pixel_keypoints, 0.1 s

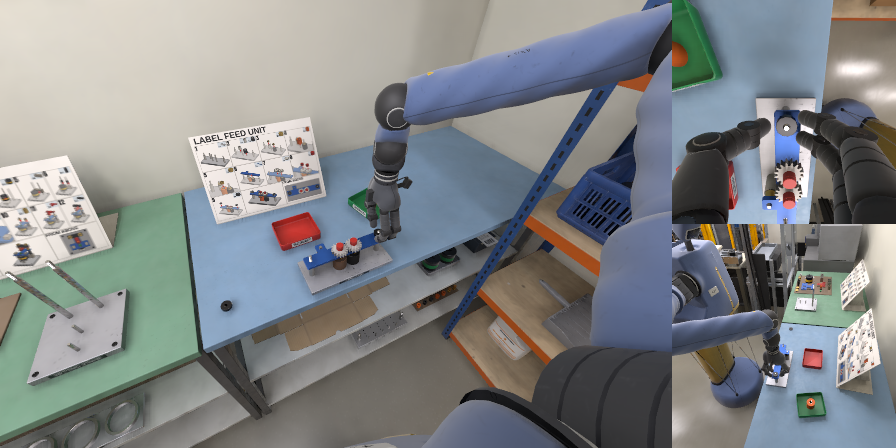R 126 14 801, 1 72 70, 38 64 -67, 34, tips 0 -29 176, 15 28 178, -15 28 178. Base. Camera 674, 0 -72 -70

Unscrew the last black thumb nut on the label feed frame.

R547458500541498498542513502t500501500i500500500m500500500 B500500500
